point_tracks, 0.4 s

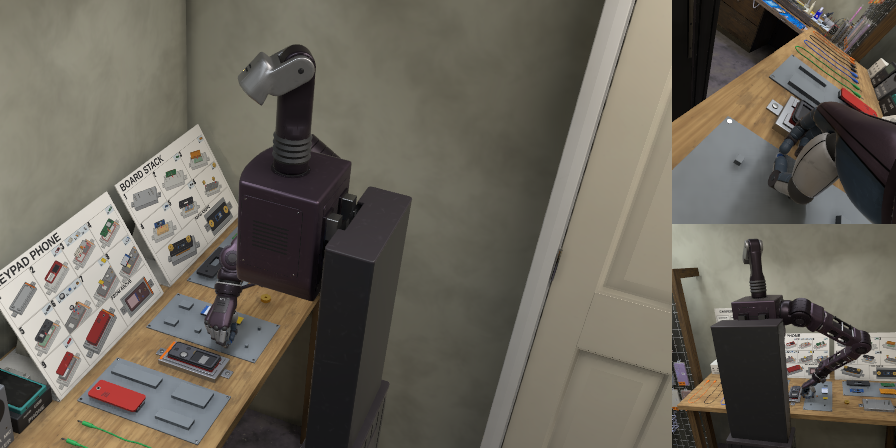R -252 283 1794, 7 88 48, -34 47 -81, 0, tips 14 29 90, 15 47 92, 5 37 58, -8 35 52, -18 34 47. Base. Camera 2077, 9 -84 -53
0: (221.2, 300.8, 1.737)
1: (230.4, 340.3, 1.802)
2: (226.5, 345.4, 1.786)
3: (0.014, 0.029, 0.090)
4: (0.015, 0.047, 0.092)
5: (0.005, 0.037, 0.058)
6: (-0.008, 0.035, 0.052)
7: (-0.018, 0.034, 0.047)
base: (0.000, 0.000, 0.000)

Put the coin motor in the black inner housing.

0: (203.8, 297.5, 1.712)
1: (213.8, 337.7, 1.777)
2: (209.7, 342.8, 1.761)
3: (0.014, 0.031, 0.089)
4: (0.016, 0.045, 0.091)
5: (0.005, 0.037, 0.059)
